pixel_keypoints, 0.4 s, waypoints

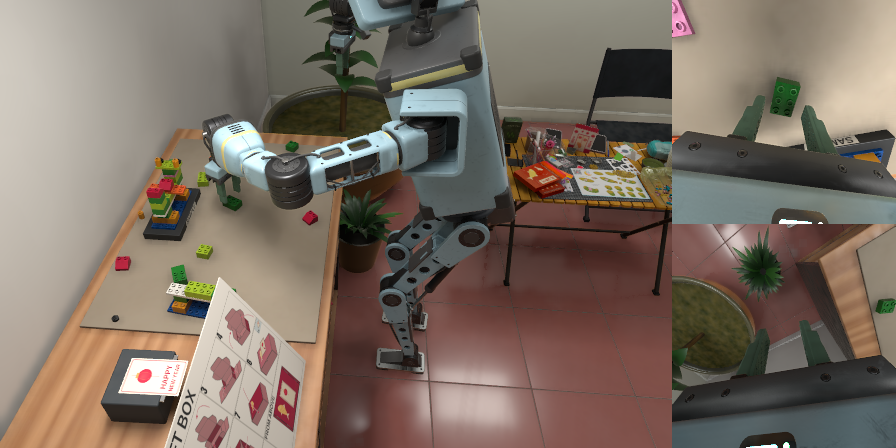R 22 -524 1682, -1 73 68, -37 63 -68, 39. L -299 -87 1424, -2 73 68, -52 58 -63, 47. Base. Camera 963, 1 -73 -68

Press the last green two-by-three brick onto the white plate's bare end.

R506212500 L389413513
